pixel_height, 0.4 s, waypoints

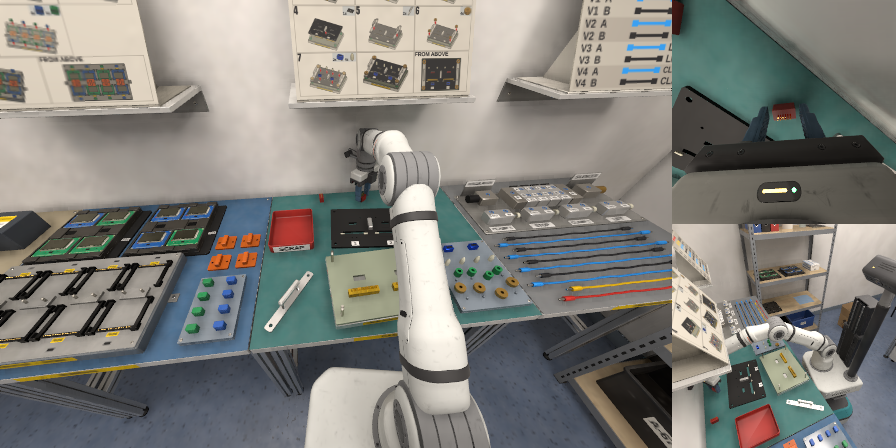R 104 524 728, 0 100 0, 67 0 74, 44. Base. Camera 549, 0 68 73, 100 0 0

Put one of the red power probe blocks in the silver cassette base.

R361195022500500500460 B501500500
